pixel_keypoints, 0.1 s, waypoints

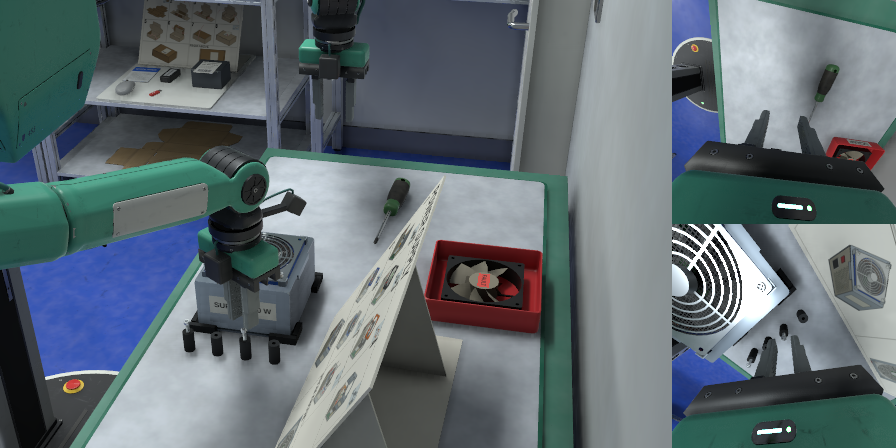R -127 123 1173, 1 86 51, 73 34 -59, 21. L -3 -192 1478, 0 86 51, 98 11 -19, 42. Base. Camera 795, 0 -86 -52

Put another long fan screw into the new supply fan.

R401534505399635504416652506 L497231500515334500480329500 B500500500
